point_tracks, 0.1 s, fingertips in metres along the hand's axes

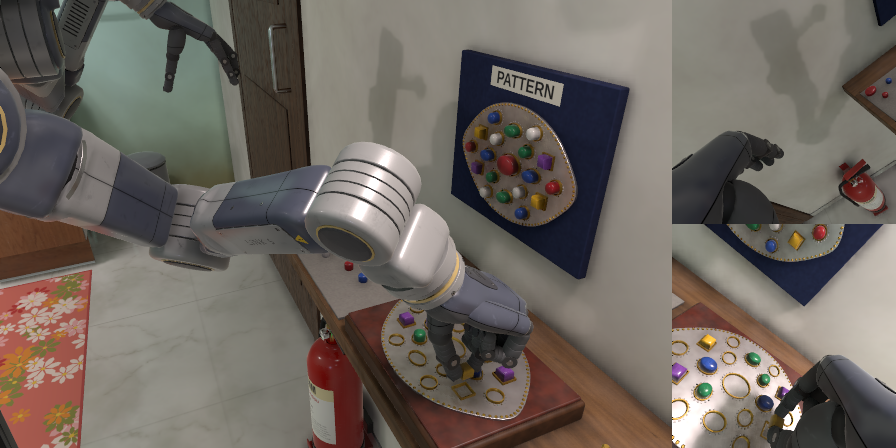R 128 139 501, 4 88 48, 94 -20 29, 1, tips 15 36 125, 16 59 126, 6 45 64, -10 42 58, -22 41 52. L -243 -257 910, 3 88 47, -93 20 -31, 96, tips 15 12 123, 21 -106 124, 4 -106 125, -13 -107 122, -28 -104 102. Base. Camera 424, -4 -88 -47
0: (475.5, 261.3, 0.444)
1: (454.7, 366.0, 0.498)
2: (473.1, 360.0, 0.504)
3 thumb: (0.015, 0.036, 0.125)
4 index: (0.016, 0.059, 0.126)
5 middle: (0.006, 0.045, 0.064)
6 ring: (-0.010, 0.042, 0.058)
7 little: (-0.022, 0.041, 0.052)
10: (189.1, 8.9, 0.854)
11: (167.3, 84.5, 0.893)
12: (232.3, 77.2, 0.928)
13 thumb: (0.015, 0.012, 0.123)
14 index: (0.021, -0.106, 0.124)
15 middle: (0.004, -0.106, 0.125)
16 ring: (-0.013, -0.107, 0.122)
17 little: (-0.028, -0.104, 0.102)
base: (0.000, 0.000, 0.000)

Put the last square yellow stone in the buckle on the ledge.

0: (475.9, 270.9, 0.444)
1: (456.3, 375.1, 0.497)
2: (473.5, 369.2, 0.503)
3 thumb: (0.016, 0.045, 0.122)
4 index: (0.018, 0.049, 0.123)
6 ring: (-0.011, 0.041, 0.058)
7 little: (-0.021, 0.041, 0.052)
10: (189.2, 9.0, 0.854)
11: (167.3, 84.5, 0.893)
12: (232.3, 77.2, 0.929)
